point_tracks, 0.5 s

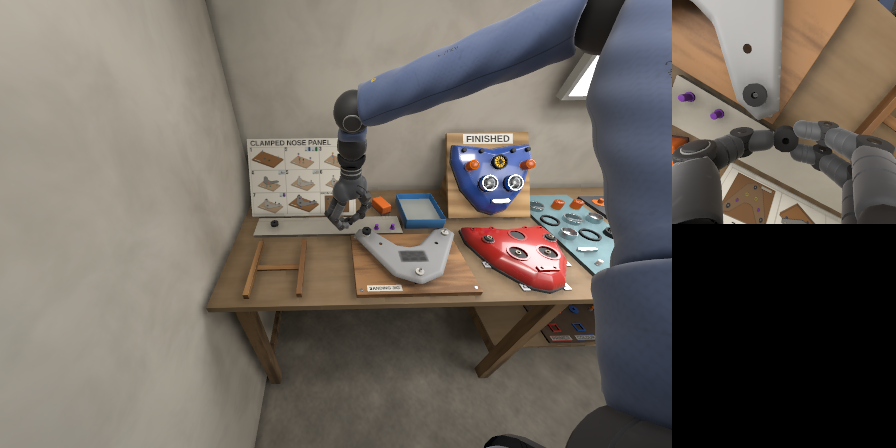R 43 -4 793, 1 76 65, -86 33 -39, 19, tips 0 -22 158, 15 20 160, -15 19 160. Base. Camera 598, 0 -77 -64
0: (349.2, 191.0, 0.716)
1: (352.8, 219.8, 0.801)
2: (343.0, 223.7, 0.786)
3: (0.000, -0.022, 0.158)
4: (0.015, 0.020, 0.160)
5: (-0.015, 0.019, 0.160)
base: (0.000, 0.000, 0.000)

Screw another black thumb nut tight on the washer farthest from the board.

0: (366.4, 197.4, 0.679)
1: (363.2, 226.5, 0.765)
2: (363.5, 231.5, 0.747)
3: (0.000, -0.016, 0.155)
4: (0.015, 0.014, 0.157)
5: (-0.015, 0.013, 0.158)
